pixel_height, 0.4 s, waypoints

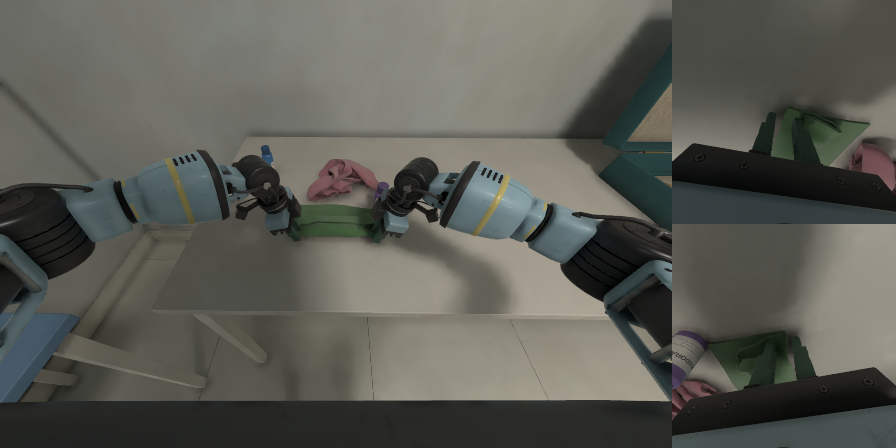R 112 483 385, -24 97 9, -2 8 -100, 23. L -110 482 391, 24 97 7, -1 -7 100, 23. Base. Head 0 49. Camera 501, 0 75 66, 100 0 0

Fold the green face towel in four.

R375233016500500499491 L296232016499500500490 B500500500
